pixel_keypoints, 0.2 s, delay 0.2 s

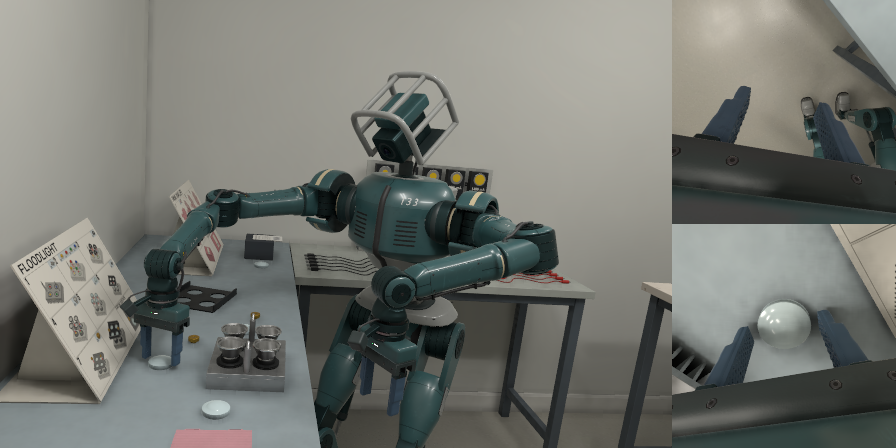R -384 289 1184, -8 98 19, -94 -14 32, 66. L 77 310 964, -10 97 21, -58 -23 78, 66. Base. Camera 574, 9 -98 -20

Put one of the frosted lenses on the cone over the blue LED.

R327621501342705501309692501 L550664500 B500500500
